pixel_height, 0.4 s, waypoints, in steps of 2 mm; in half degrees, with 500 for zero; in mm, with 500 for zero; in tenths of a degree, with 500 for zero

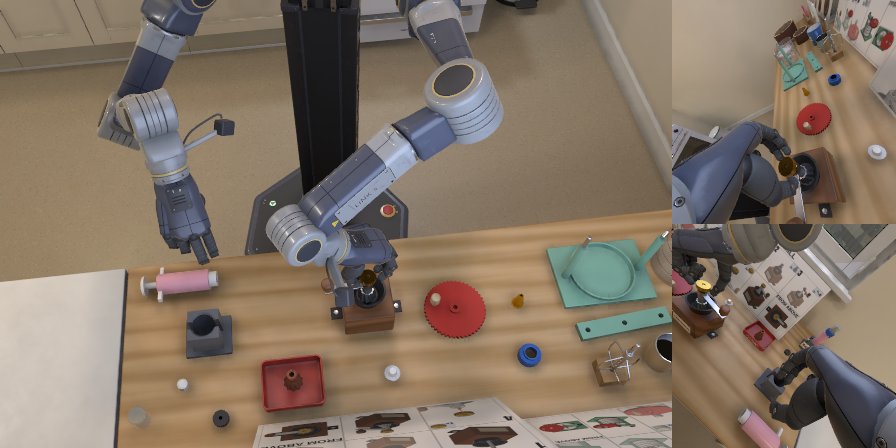R -242 933 534, 0 100 0, 32 0 -95, 33, tips 15 23 124, 24 70 125, 7 70 125, -10 40 66, -21 39 60. L 37 984 490, 0 100 1, -90 0 -43, 32, tips 15 -23 124, 23 -70 125, 6 -70 125, -10 -41 66, -21 -39 59. Base. Camera 1929, -2 85 52, 100 2 0

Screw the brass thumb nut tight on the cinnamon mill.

R203240498500500500499t500500500i500501500r500500500l500500500 L367275472499513500475t500490500i500508500m500507500r500500500l500500500 B500500500
